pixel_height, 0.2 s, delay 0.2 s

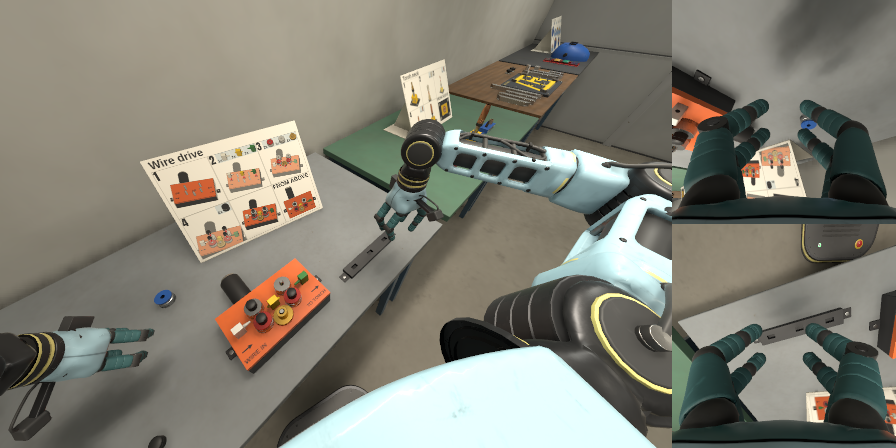R 154 421 368, 0 100 0, -88 0 -47, 44, tips 18 -30 131, 19 30 131, -19 30 131, -19 -29 131. L -381 460 111, 1 94 34, -100 0 2, 31, tips 18 24 131, 19 -24 131, -19 -24 131, -19 24 131. Base. Camera 573, 0 75 67, 100 0 0

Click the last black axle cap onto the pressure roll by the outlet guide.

R397225151500500500499t500500500i500500500m500500500r500500500 L130342114500500500499t500500500i500500500m500501500r500500500 B462434616
